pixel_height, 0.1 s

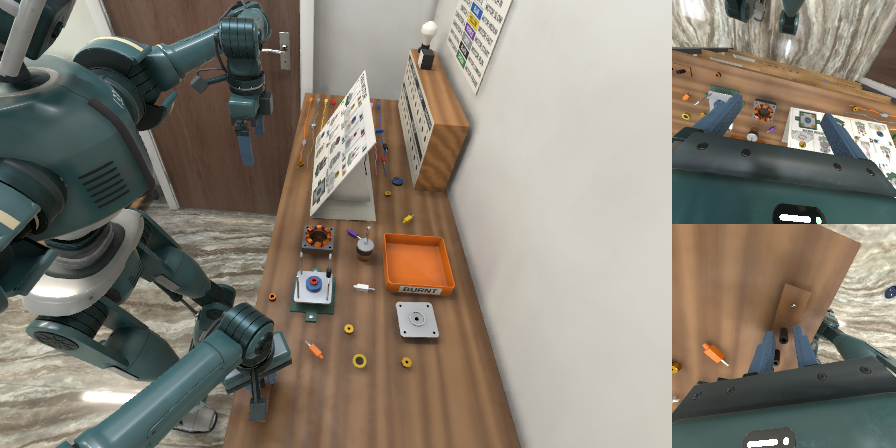R -96 658 216, 0 100 0, -88 0 -47, 26. L -151 411 623, 0 100 0, 3 0 100, 110. Base. Camera 687, 5 72 69, 100 -7 0

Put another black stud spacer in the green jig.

R260380028500500500474 B500500500
